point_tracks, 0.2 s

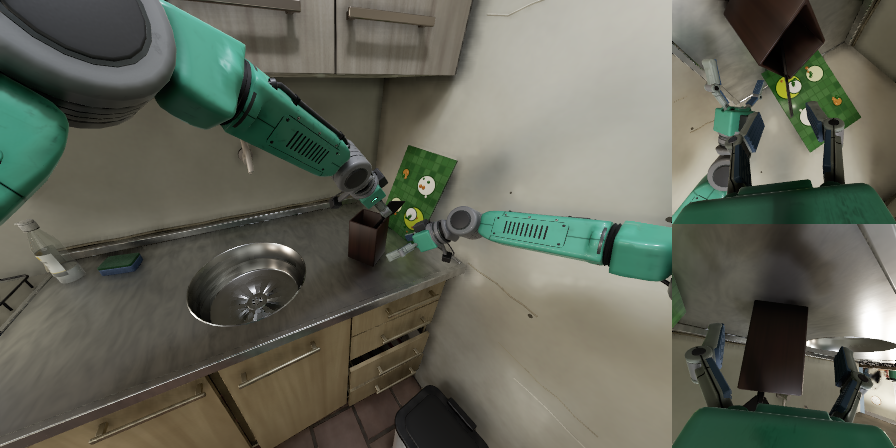R 195 74 707, -59 35 73, -62 38 -69, 116. L 119 -55 606, 46 25 85, -45 -76 46, 54. Base. Camera 1361, 0 -85 -53
0: (431.0, 234.5, 0.620)
1: (405.4, 237.3, 0.754)
2: (386.8, 256.9, 0.660)
10: (363.5, 185.3, 0.503)
11: (371.8, 193.1, 0.623)
12: (386.6, 212.9, 0.588)
base: (0.000, 0.000, 0.000)

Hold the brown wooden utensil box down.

0: (424.4, 236.7, 0.650)
1: (398.0, 236.5, 0.782)
2: (381.9, 257.5, 0.686)
10: (364.6, 190.0, 0.525)
11: (375.9, 194.0, 0.641)
12: (388.4, 214.6, 0.609)
